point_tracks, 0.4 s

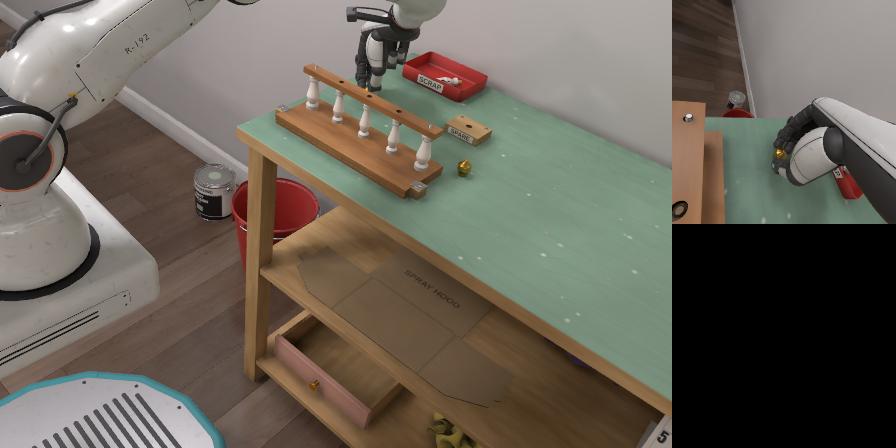R 73 -297 1317, -12 77 63, -16 -64 75, 16, tips 21 46 176, 34 84 178, 9 84 177, -14 57 85, -30 57 76. Camera 1462, 11 -76 -64
0: (377.8, 33.3, 1.241)
1: (370.3, 90.5, 1.303)
2: (367.0, 82.6, 1.330)
3: (0.021, 0.046, 0.176)
4: (0.034, 0.084, 0.178)
5: (0.009, 0.084, 0.177)
6: (-0.014, 0.057, 0.085)
7: (-0.030, 0.057, 0.076)

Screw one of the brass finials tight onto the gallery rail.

0: (367.1, 12.6, 1.193)
1: (360.5, 71.3, 1.263)
2: (356.3, 66.7, 1.277)
3: (0.022, 0.061, 0.172)
4: (0.033, 0.077, 0.176)
5: (0.009, 0.078, 0.175)
6: (-0.014, 0.059, 0.081)
7: (-0.030, 0.058, 0.073)
